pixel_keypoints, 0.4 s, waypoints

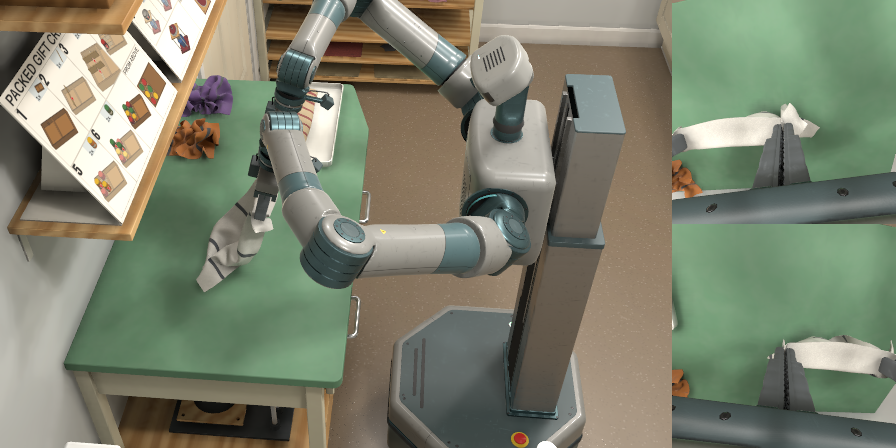R -148 -137 1887, -24 76 61, -9 61 -79, 2. L -165 -25 1770, -23 62 75, -11 75 -65, 3. Base. Camera 2195, -2 -73 -69

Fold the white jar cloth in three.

R455356510447414511446424508 L442436510434497509436482511 B500500500
